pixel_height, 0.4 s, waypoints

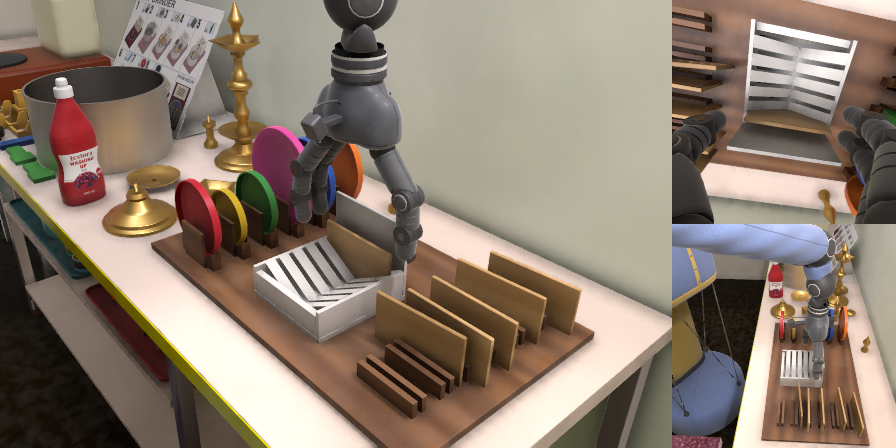R 25 363 678, 0 100 0, -73 0 69, 129, tips 0 -77 176, 15 75 178, -15 75 178. Camera 471, 0 47 88, 100 0 0

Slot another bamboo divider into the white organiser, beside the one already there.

R384228138499498500499i500499500m500501500
